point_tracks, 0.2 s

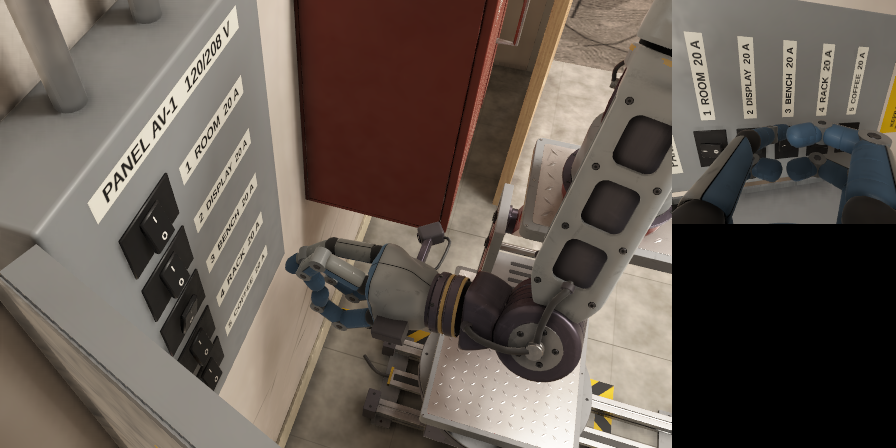R -40 46 667, -91 -19 38, 19 61 77, 0, tips 0 0 147, 18 11 108, -18 11 108, -18 -11 108. Camera 1872, 0 -62 -79
0: (404.5, 292.6, 0.622)
1: (295.4, 260.8, 0.660)
2: (299.8, 271.4, 0.675)
3: (0.000, 0.000, 0.147)
4: (0.018, 0.011, 0.108)
5: (-0.018, 0.011, 0.108)
6: (-0.018, -0.011, 0.108)

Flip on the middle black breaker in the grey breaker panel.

0: (394.1, 322.1, 0.632)
1: (285.0, 280.7, 0.653)
2: (286.8, 290.4, 0.670)
5: (-0.018, 0.011, 0.109)
6: (-0.018, -0.010, 0.108)
